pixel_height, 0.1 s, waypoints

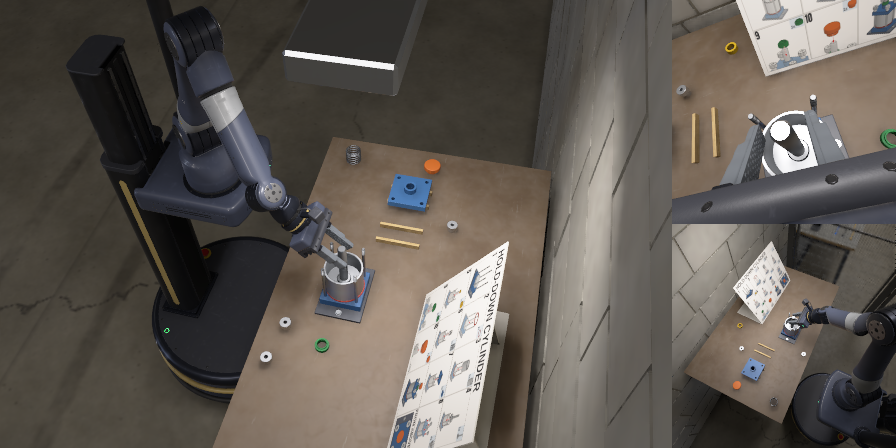R -44 1188 852, 69 70 -20, -28 0 -96, 44. Base. Camera 1345, -4 78 62, 100 5 0

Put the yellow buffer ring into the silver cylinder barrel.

R342247180500500499500 B500500500
